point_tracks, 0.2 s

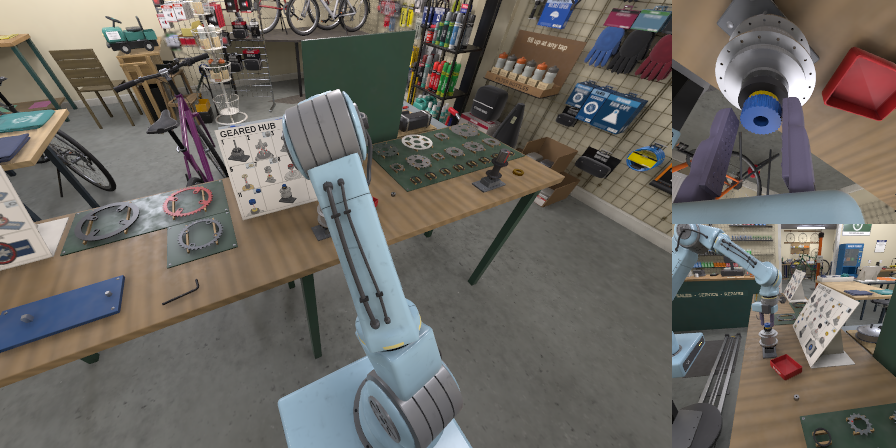R -16 -94 795, 0 71 71, 11 -70 70, 36. Camera 641, 0 -71 -71
0: (329.3, 157.2, 0.711)
1: (328.7, 197.9, 0.776)
2: (331.0, 186.6, 0.815)

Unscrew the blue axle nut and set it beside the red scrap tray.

0: (332.1, 157.8, 0.708)
1: (327.1, 197.6, 0.777)
2: (337.5, 188.2, 0.809)
